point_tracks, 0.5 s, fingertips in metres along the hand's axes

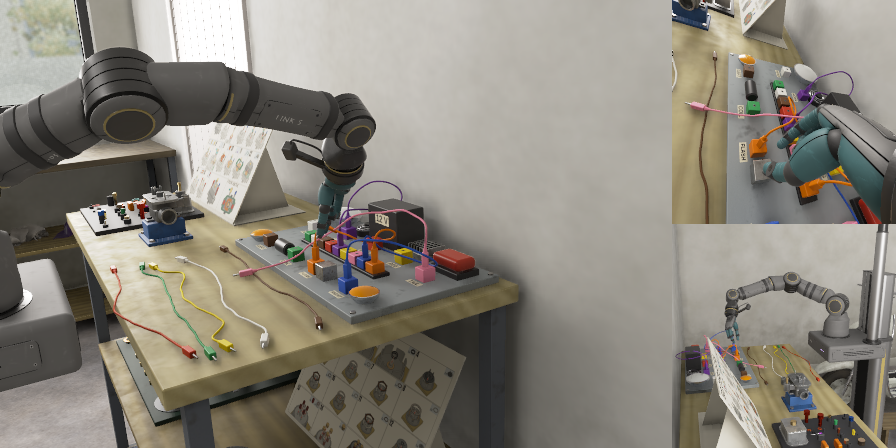R -21 8 1029, -25 94 23, 19 -18 96, 12, tips 13 22 105, 12 57 105, 5 36 62. Base. Camera 378, -6 -96 -26
0: (340.5, 158.3, 1.002)
1: (320.3, 229.8, 1.014)
2: (324.4, 226.0, 1.045)
3 thumb: (0.013, 0.022, 0.105)
4 index: (0.012, 0.057, 0.105)
5 middle: (0.005, 0.036, 0.062)
base: (0.000, 0.000, 0.000)

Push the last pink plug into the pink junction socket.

0: (312.1, 184.9, 1.080)
1: (276.0, 243.9, 1.084)
2: (276.6, 239.1, 1.115)
3 thumb: (0.013, 0.021, 0.104)
4 index: (0.013, 0.058, 0.105)
